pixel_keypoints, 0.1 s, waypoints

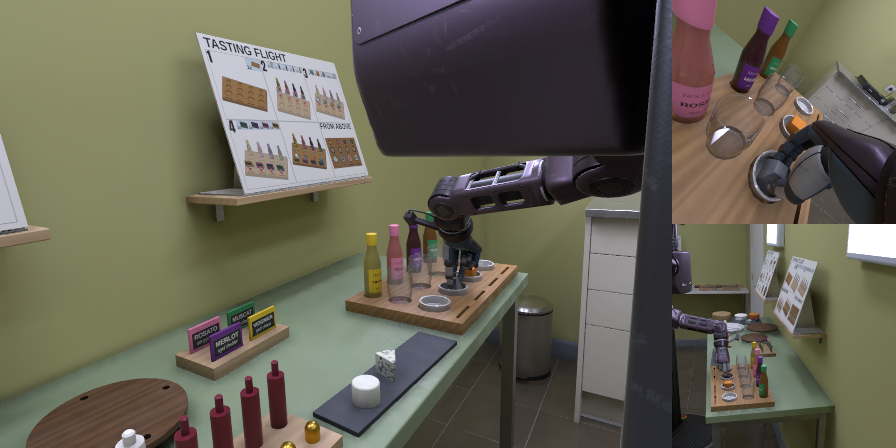R 243 115 886, -4 99 17, 57 -12 81, 18, tips 13 22 104, 20 53 105, 5 53 105, -9 35 47, -18 35 43. Base. Camera 1178, -4 -98 -18

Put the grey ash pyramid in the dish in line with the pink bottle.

R620496500613583507618580494t501506499i500497499m500497499r501499501l501499500 B500501500
